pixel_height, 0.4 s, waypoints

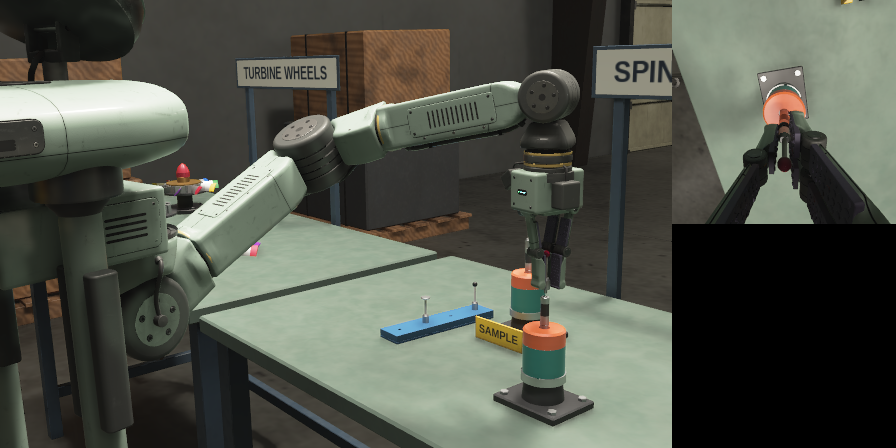R 279 308 1048, 0 100 0, 90 0 44, 10. Base. Camera 502, -1 21 98, 100 3 0

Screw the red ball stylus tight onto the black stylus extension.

R543279186500500500490 B500500500
